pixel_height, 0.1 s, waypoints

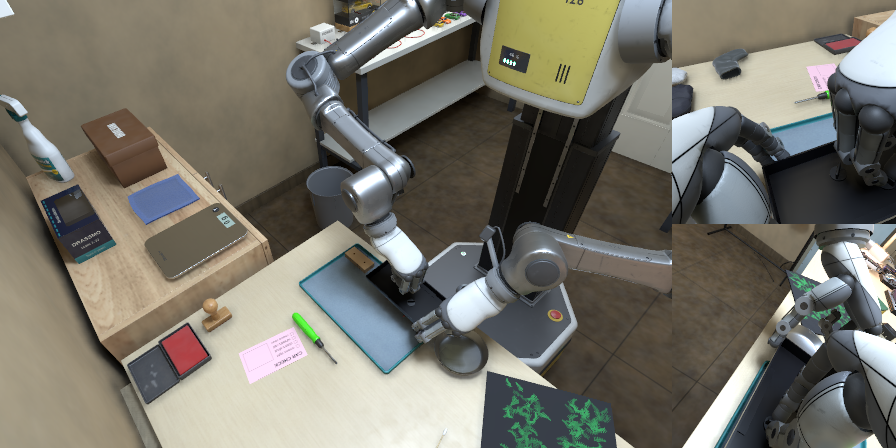R 90 709 535, -2 100 8, 63 7 -77, 0, tips 18 44 132, 18 59 134, 7 47 77, -11 43 69. L 143 718 456, -26 89 38, 77 -4 63, 82, tips 11 -2 134, 26 -100 135, 7 -100 135, -11 -47 60. Base. Camera 777, -6 70 71, 100 8 0

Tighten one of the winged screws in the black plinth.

R406281067497533502500t500505498i501493497m500500498r500500498 L436314059499499499486t502468498i500515501m500515499r500501500 B500500500
